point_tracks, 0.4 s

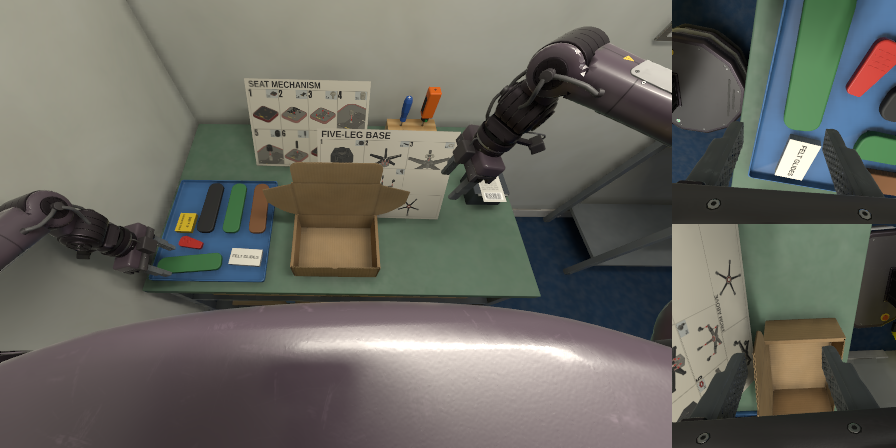R 266 -96 616, -21 46 86, 4 89 -46, 60. L -456 98 722, 26 41 87, -13 -88 45, 64. Base. Camera 1635, 1 -45 -89
0: (486.5, 144.2, 0.512)
1: (446.2, 167.6, 0.634)
2: (454.5, 195.9, 0.598)
10: (124.4, 243.9, 0.617)
11: (168.6, 244.8, 0.741)
12: (163.9, 274.1, 0.703)
base: (0.000, 0.000, 0.000)

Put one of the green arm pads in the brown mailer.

0: (491.3, 146.5, 0.508)
1: (449.9, 169.0, 0.630)
2: (458.0, 197.8, 0.594)
10: (124.6, 245.3, 0.611)
11: (169.1, 245.8, 0.735)
12: (164.4, 275.5, 0.697)
base: (0.015, 0.013, -0.044)
